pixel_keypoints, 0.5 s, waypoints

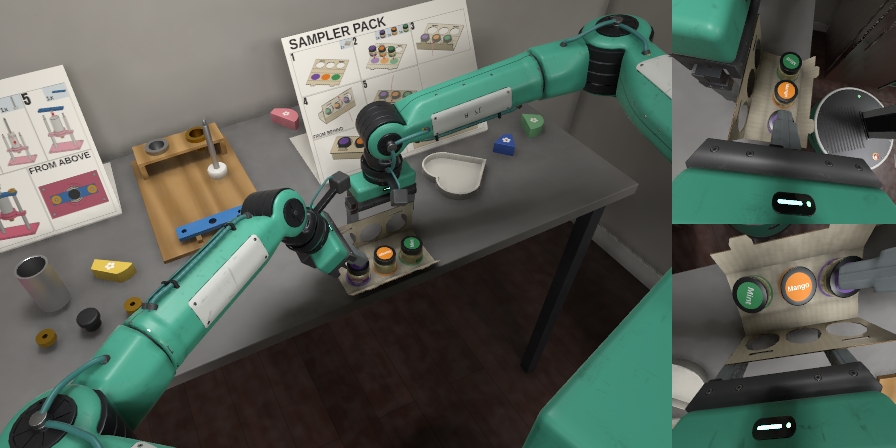R 83 1 958, 5 71 70, -91 32 -26, 97. L 39 58 878, 61 34 72, 41 64 -65, 0. Camera 716, -5 -71 -71

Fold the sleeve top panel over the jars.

R545436507572494507516525507 L478520509524560508519548508
